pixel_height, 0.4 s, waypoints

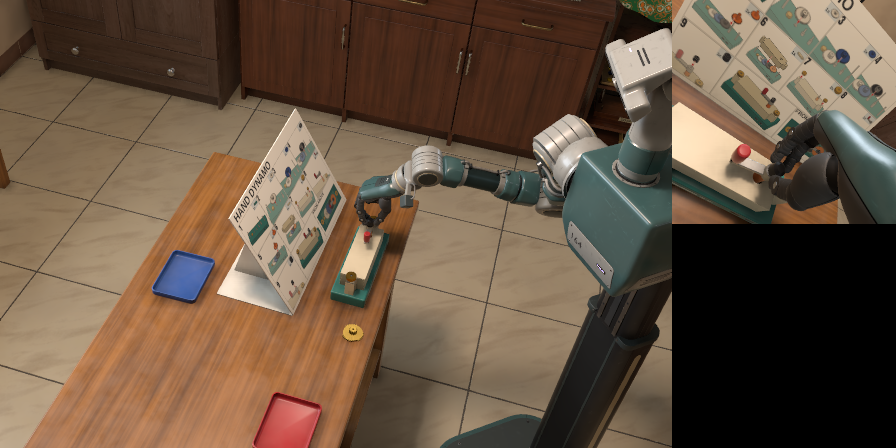R 162 1356 1397, -2 100 2, -95 -3 30, 10, tips 15 33 124, 24 59 126, 6 57 125, -10 43 56, -22 42 51. Base. Camera 1481, 4 70 71, 100 -6 0

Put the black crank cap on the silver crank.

R370218126501500501507t500496500i500504500m500503500r500499500l500500500 B500500500
